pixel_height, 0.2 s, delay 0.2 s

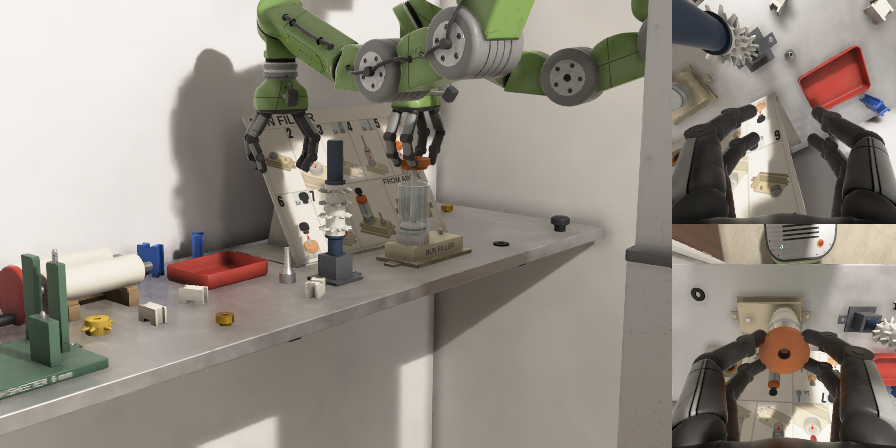R 145 274 1908, 0 100 0, -65 0 -76, 37, tips 19 -26 145, 18 27 145, -18 28 145, -18 -27 146. L -96 271 1832, 0 100 0, -96 0 -27, 60, tips 18 38 147, 18 -38 147, -18 -37 147, -18 37 147. Base. Camera 466, 0 20 98, 100 0 0

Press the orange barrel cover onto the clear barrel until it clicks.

R413171166500500500485t499531486i502456478m502456478r502544477 L281162194500500500501t500500500i500500500m500500500r500500500 B500500500
